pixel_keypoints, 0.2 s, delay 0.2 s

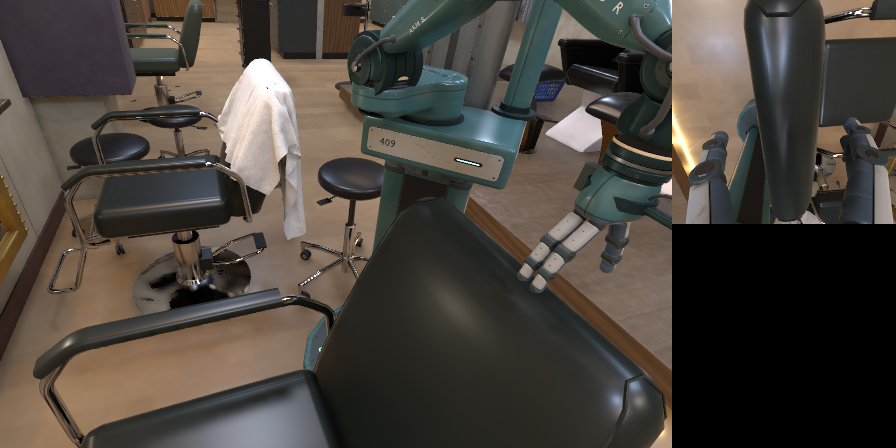R 276 53 452, -14 83 54, -93 8 -37, 106, tips 0 -63 123, 10 63 123, -10 63 123. Camera 1329, 6 -82 -56

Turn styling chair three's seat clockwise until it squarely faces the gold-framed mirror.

R756359569743491558670503563t500500500i500500500m500500500
